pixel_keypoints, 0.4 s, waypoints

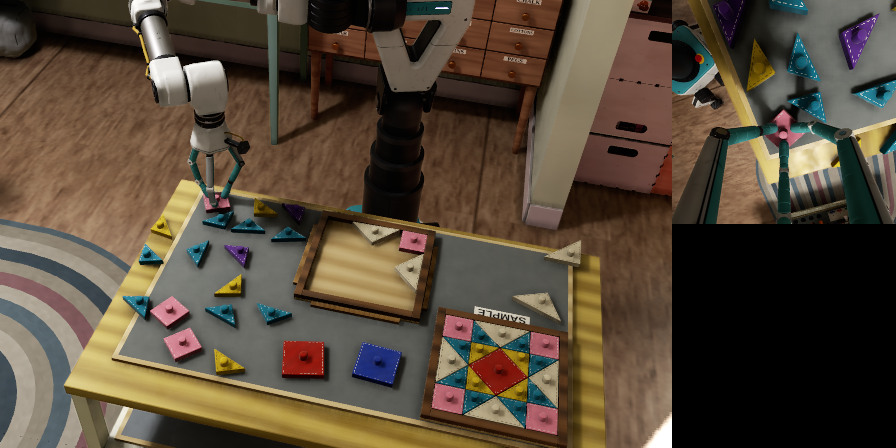R -260 -60 1695, -4 72 69, -87 31 -38, 22, tips 0 -18 200, 15 9 200, -15 9 199. Base. Camera 1992, 5 -72 -69

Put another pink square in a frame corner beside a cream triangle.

R377394501387455500374462502t500507500i494496500m505497500 B500500500
